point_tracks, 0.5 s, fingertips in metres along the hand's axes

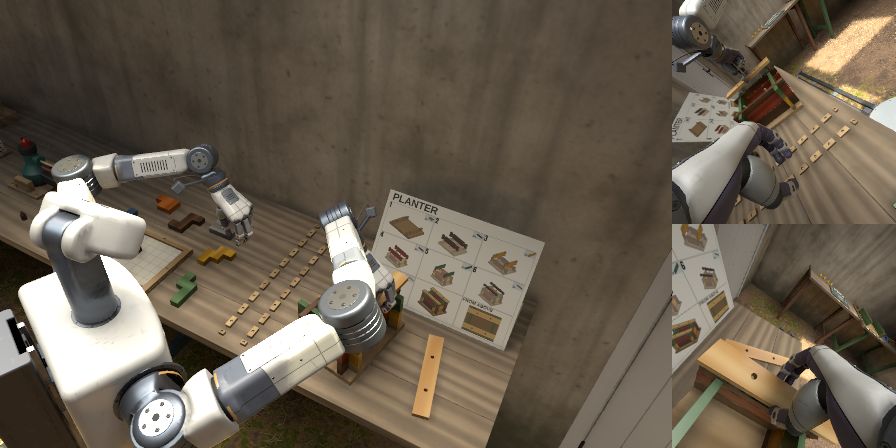R 92 179 1290, -2 77 64, 78 41 -47, 34, tips 14 21 124, 23 71 125, 6 71 125, -10 42 56, -22 42 51. L -270 33 1459, -2 76 64, -79 -41 46, 29, tips 15 -25 124, 24 -68 126, 6 -69 125, -10 -40 66, -21 -39 59. Base. Camera 1994, 2 -77 -64
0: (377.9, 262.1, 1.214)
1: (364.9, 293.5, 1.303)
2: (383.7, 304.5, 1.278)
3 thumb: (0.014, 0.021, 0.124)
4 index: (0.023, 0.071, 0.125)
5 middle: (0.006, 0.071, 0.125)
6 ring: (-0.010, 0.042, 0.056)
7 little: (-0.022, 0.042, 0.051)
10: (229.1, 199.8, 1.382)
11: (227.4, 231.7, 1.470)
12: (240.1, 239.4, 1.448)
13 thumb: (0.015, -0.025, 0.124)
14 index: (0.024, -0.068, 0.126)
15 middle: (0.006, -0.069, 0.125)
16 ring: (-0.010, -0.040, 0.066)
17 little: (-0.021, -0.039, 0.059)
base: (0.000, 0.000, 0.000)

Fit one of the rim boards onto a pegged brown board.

0: (375.1, 263.4, 1.224)
1: (364.8, 295.8, 1.310)
2: (378.2, 303.9, 1.291)
3 thumb: (0.017, 0.048, 0.117)
4 index: (0.022, 0.056, 0.122)
5 middle: (0.006, 0.059, 0.121)
6 ring: (-0.011, 0.042, 0.057)
10: (229.4, 200.0, 1.381)
11: (227.7, 231.8, 1.470)
12: (240.5, 239.5, 1.447)
16 ring: (-0.010, -0.041, 0.066)
